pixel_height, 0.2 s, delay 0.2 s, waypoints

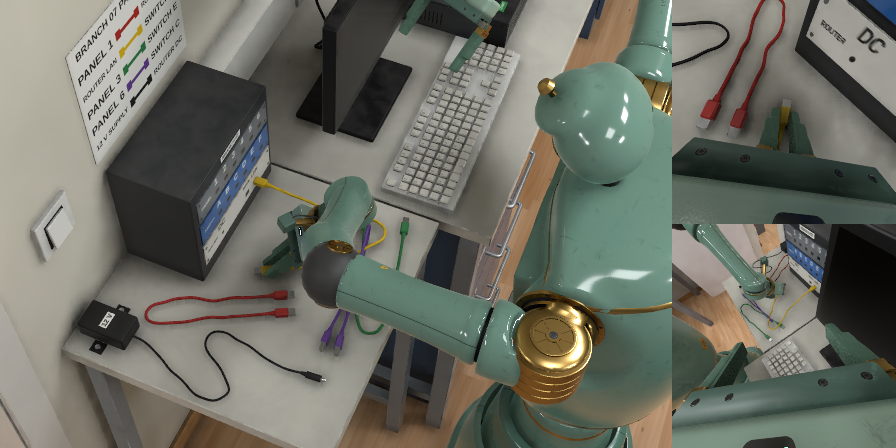R 173 1219 1260, -55 67 -50, -67 0 74, 110. L -100 1511 1002, -66 74 -12, -18 0 98, 13. Base. Camera 1526, 1 81 59, 100 -1 0

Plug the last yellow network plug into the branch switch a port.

R430045308500500500500 L271267013499500499487 B500500500
